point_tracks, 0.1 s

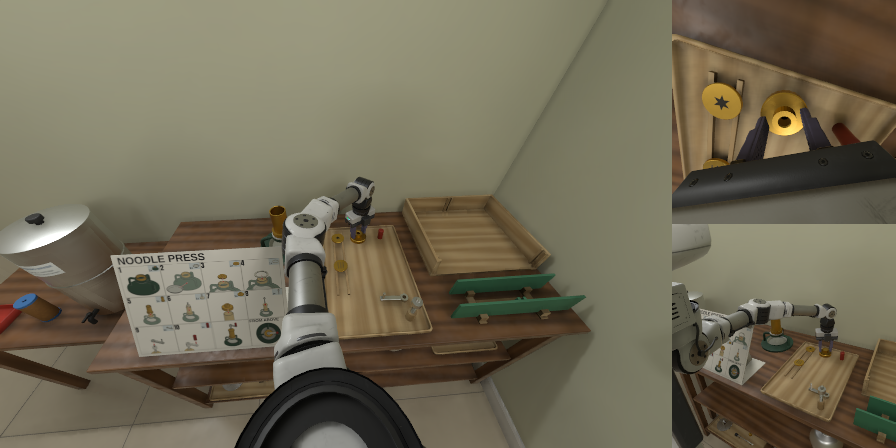R 93 36 931, -1 72 69, 83 -38 41, 45. Base. Camera 704, 0 -73 -69
0: (359.7, 209.7, 0.848)
1: (351.1, 234.9, 0.918)
2: (363.4, 228.7, 0.944)
base: (0.000, 0.000, 0.000)

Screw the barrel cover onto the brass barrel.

0: (359.8, 209.5, 0.848)
1: (355.1, 232.8, 0.926)
2: (359.8, 230.4, 0.936)
